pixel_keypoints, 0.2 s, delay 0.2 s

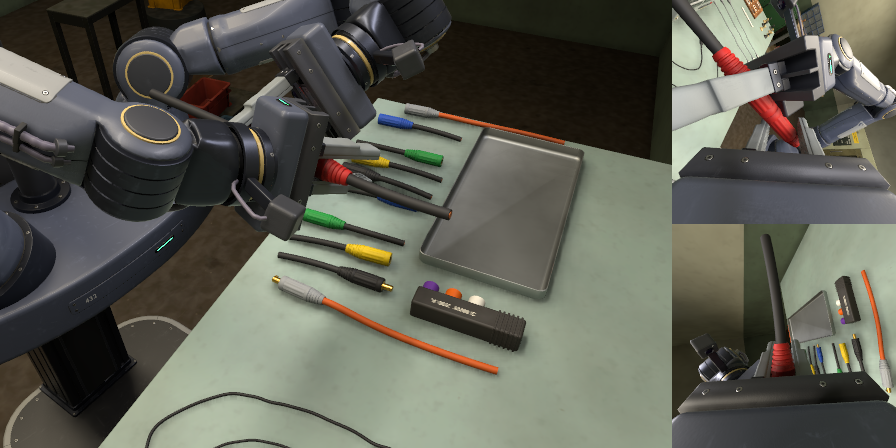R 25 -57 585, 78 -5 63, -25 89 38, 21. L -80 -78 576, -72 66 -23, -52 -72 -45, 38. Camera 640, 1 -75 -66

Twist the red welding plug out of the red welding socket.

R427420548531400539527428527 L500259478394331473423393459
